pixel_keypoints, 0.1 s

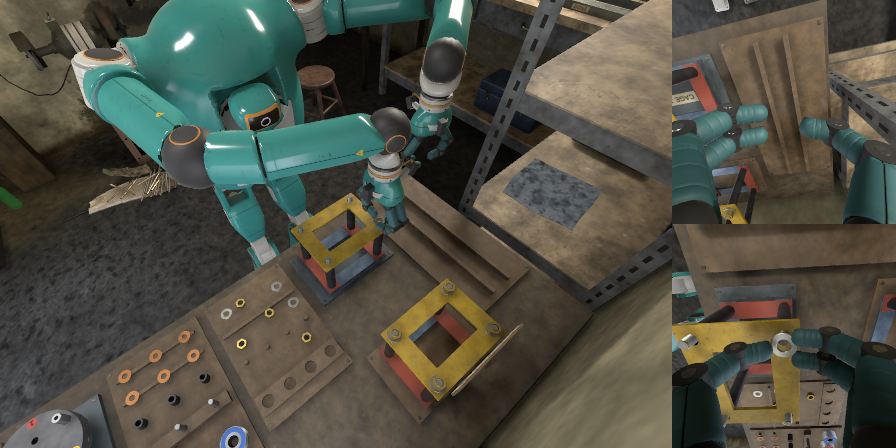R 94 -6 701, 5 60 80, 61 61 -50, 16, tips 0 -19 130, 12 14 130, -12 14 130. L 201 -146 759, 5 61 79, 92 -34 20, 27, tips 0 23 129, 12 -22 130, -12 -22 130. Base. Camera 705, -5 -60 -80

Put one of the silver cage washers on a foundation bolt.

R546439508539492502546501512t500504498i500498499m500498499 L594339500t500500501i500500500m500500500
